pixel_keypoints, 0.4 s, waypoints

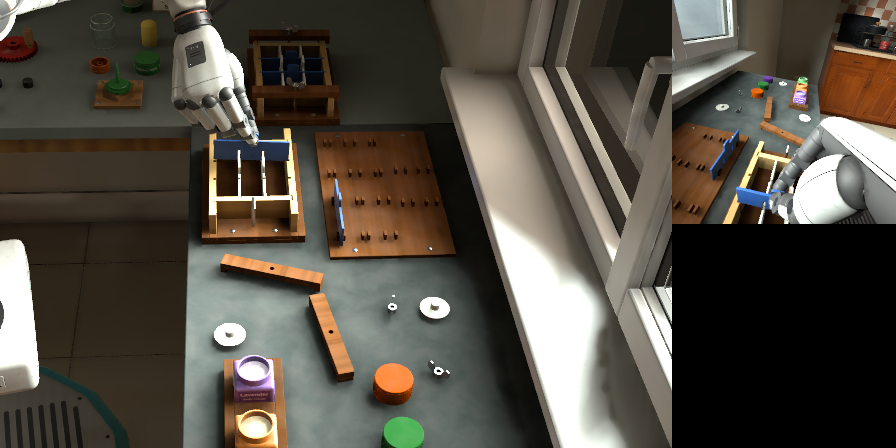R -148 -155 1736, 39 71 58, -3 64 -77, 0, tips 22 56 176, 24 76 178, 9 64 89, -14 61 79, -31 60 72. Base. Camera 1131, 5 -76 -65

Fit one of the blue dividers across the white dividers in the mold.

R381284502415362502413372502t504515495i502485494m500500500r500500500l501500500 B500500500
